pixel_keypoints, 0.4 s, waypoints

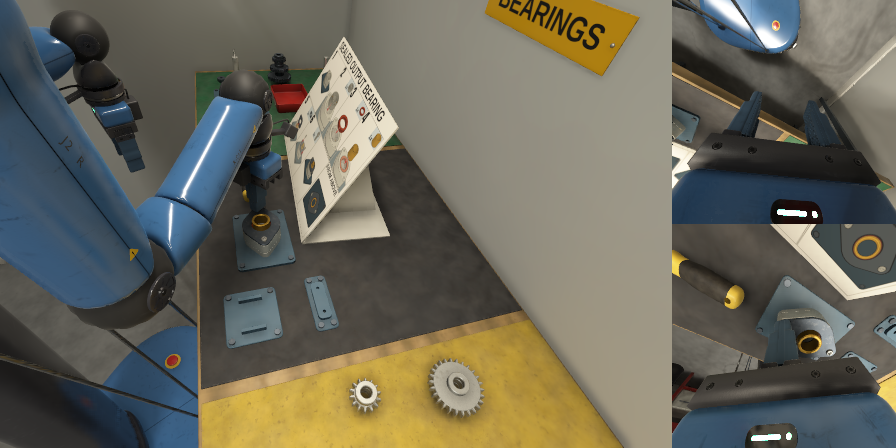R -157 -42 687, -8 69 72, 85 43 -31, 0. L -422 -139 700, -9 70 71, -64 -59 49, 60. Base. Camera 537, 9 -70 -71

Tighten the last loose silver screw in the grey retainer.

R417403518419472516425478516 L272314501 B500500500
